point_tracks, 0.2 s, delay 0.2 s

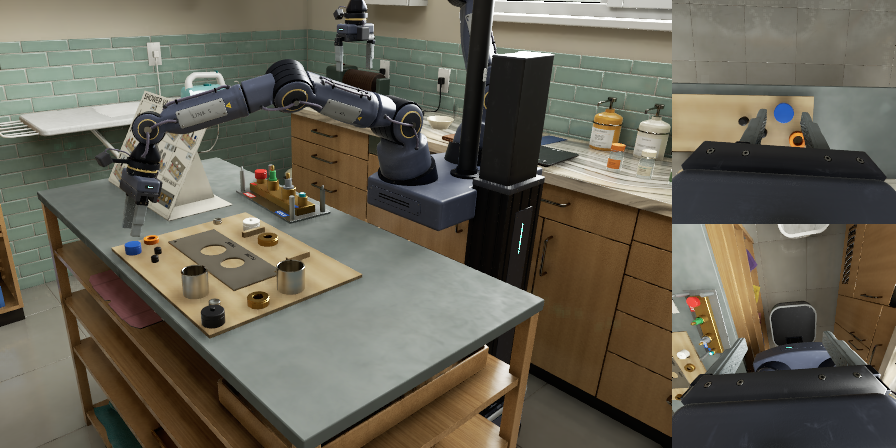R 57 -482 1730, -1 92 38, 76 -24 60, 110. L -453 6 1259, -25 95 20, -59 -31 74, 49. Base. Camera 563, 1 -92 -38
0: (354.5, 23.0, 1.684)
1: (337.5, 66.4, 1.691)
2: (369.1, 63.2, 1.769)
10: (140.4, 173.5, 1.235)
11: (125.7, 221.1, 1.285)
12: (135.9, 230.8, 1.234)
base: (0.000, 0.000, 0.000)

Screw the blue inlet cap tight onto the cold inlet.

0: (354.5, 23.1, 1.684)
1: (337.4, 66.4, 1.691)
2: (369.1, 63.2, 1.769)
10: (141.7, 189.3, 1.249)
11: (127.2, 235.8, 1.299)
12: (137.3, 246.0, 1.248)
